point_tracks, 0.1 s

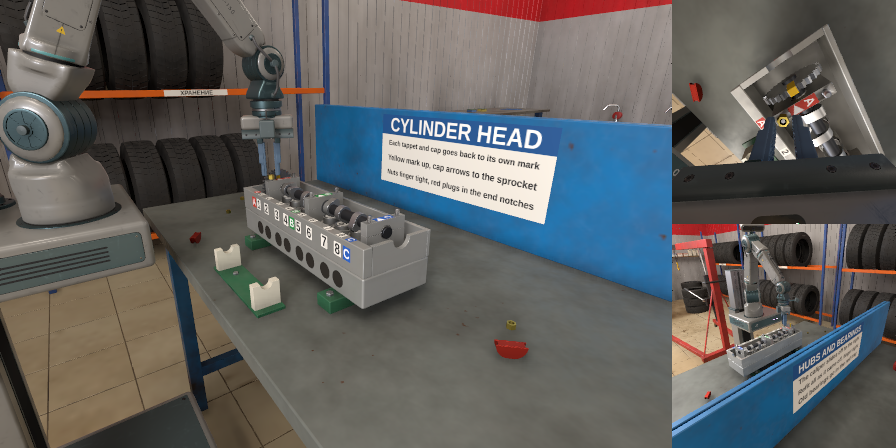R -150 -125 875, 2 94 34, 99 -6 12, 19. Base. Camera 1156, -1 -94 -34
0: (266.0, 114.7, 0.834)
1: (261.4, 169.2, 0.872)
2: (278.6, 168.5, 0.877)
base: (0.000, 0.000, 0.000)

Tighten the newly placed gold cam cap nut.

0: (266.0, 114.8, 0.833)
1: (262.4, 170.1, 0.864)
2: (277.5, 167.7, 0.886)
